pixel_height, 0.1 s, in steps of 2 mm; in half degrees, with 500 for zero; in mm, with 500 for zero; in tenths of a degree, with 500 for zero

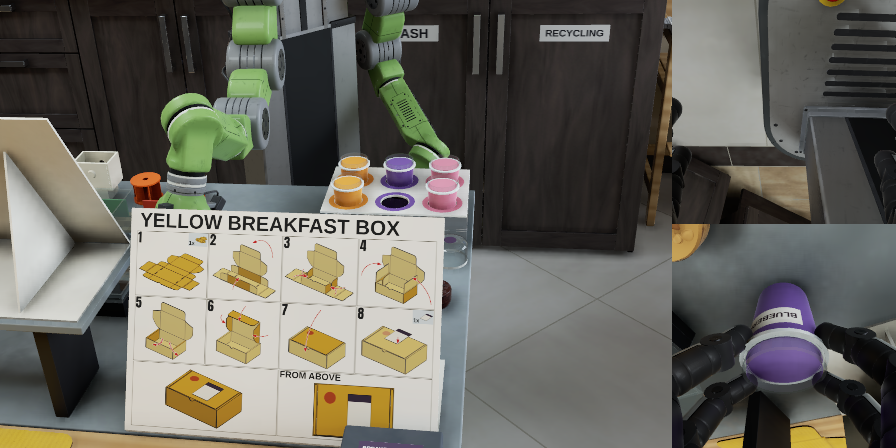R -289 753 1151, -18 94 -29, 85 0 -53, 39, tips 19 -27 146, 18 28 146, -18 27 147, -18 -27 146. L 135 1136 1927, -14 97 21, -83 0 -56, 126, tips 18 74 147, 18 -74 147, -18 -74 147, -18 74 147. Base. Camera 1604, -3 50 87, 100 5 0

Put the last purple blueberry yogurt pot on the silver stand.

R186274430500500500485t500509498i500487496m500488497r500513497 L413232234500500500500 B500500500
